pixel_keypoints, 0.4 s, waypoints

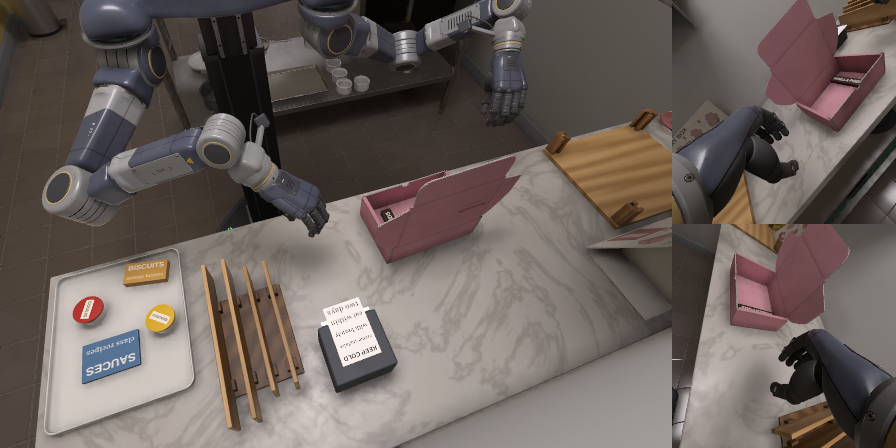R -67 -13 736, 1 56 83, 98 16 -12, 35, tips 15 22 125, 21 72 126, 4 72 126, -13 72 122, -27 74 109. L 369 -264 859, -3 69 73, 1 -73 69, 42, tips 15 -18 124, 21 -75 126, 4 -76 125, -13 -76 122, -27 -78 109. Base. Camera 1567, 3 -55 -83

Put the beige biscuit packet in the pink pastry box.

R380447470388494481405513466t500499500r500500500l500500500 L668262500646327500654347500t500499500i500499499m500501501r500499500l500500500 B500500500
